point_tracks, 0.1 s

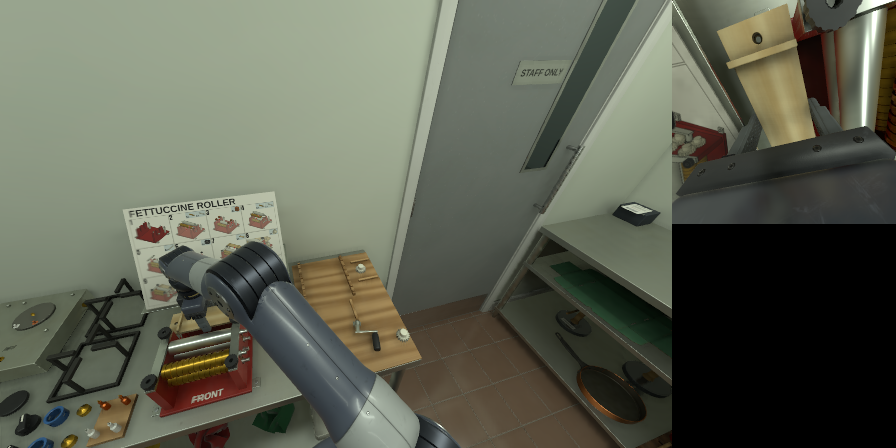R -381 275 724, 0 80 59, 26 57 -78, 67. Base. Camera 748, 0 -81 -59
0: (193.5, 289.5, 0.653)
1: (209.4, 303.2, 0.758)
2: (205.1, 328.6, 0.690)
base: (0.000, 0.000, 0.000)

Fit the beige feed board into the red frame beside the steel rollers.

0: (194.0, 290.8, 0.655)
1: (209.7, 305.0, 0.758)
2: (205.7, 328.7, 0.695)
